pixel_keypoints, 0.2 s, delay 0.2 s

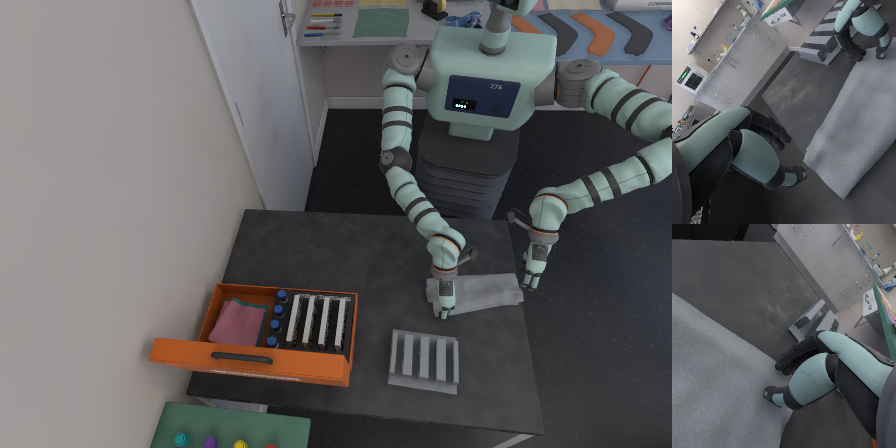R 293 221 1046, 9 49 87, -5 87 -49, 25, tips 13 21 104, 17 57 105, 4 60 105. L 492 139 1007, 8 60 79, 20 -79 58, 34, tips 13 -16 104, 17 -63 105, 4 -62 105. Base. Camera 1010, -8 -59 -80

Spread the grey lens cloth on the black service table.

R612592508604608504607635495t500499500i500502500m500501500 L702541500685563502687594498t500500500i500500500m500500500
